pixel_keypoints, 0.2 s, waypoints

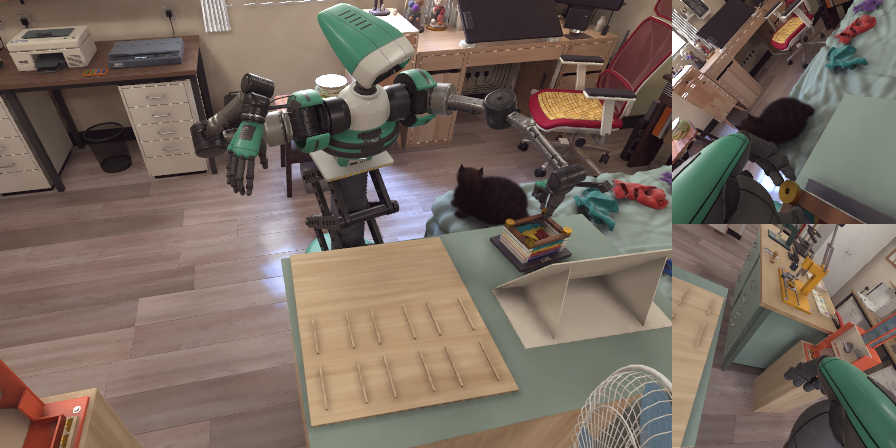R -204 -119 1069, 0 75 66, -27 64 -72, 96, tips 15 -12 123, 21 106 124, 4 106 125, -13 107 122, -28 104 102. L 651 -42 1292, 0 75 66, -29 63 -72, 30, tips 16 -24 124, 24 -69 126, 6 -69 125, -10 -40 66, -21 -39 60. Base. Camera 925, 0 -75 -66

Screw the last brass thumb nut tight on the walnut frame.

R413367500t500500500m500500500 L722431499710487496706469503t501501500i500500500m500500500r500500500l500500500 B500500500
